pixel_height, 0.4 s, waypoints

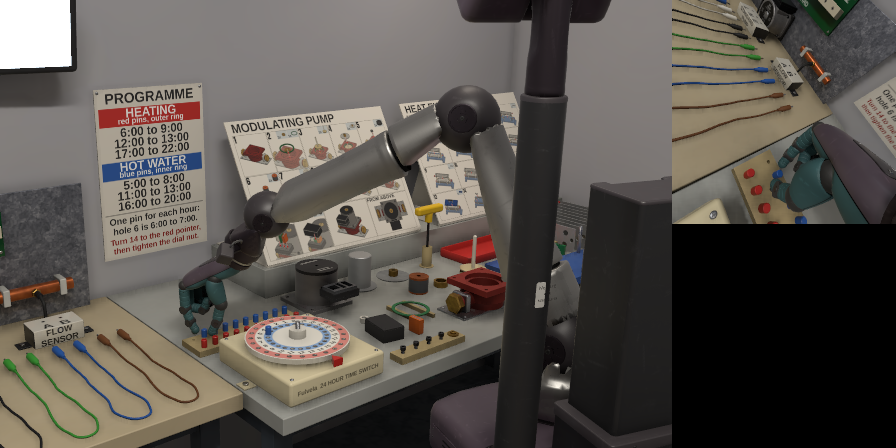R -218 557 1260, 0 100 0, -95 0 31, 7, tips 15 31 124, 15 63 126, 7 44 74, -10 40 66, -21 39 59. Base. Camera 585, 0 28 96, 100 -1 0

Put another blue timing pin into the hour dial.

R203327027500500500493t500504500i501495500m500500500r500500500l500500500
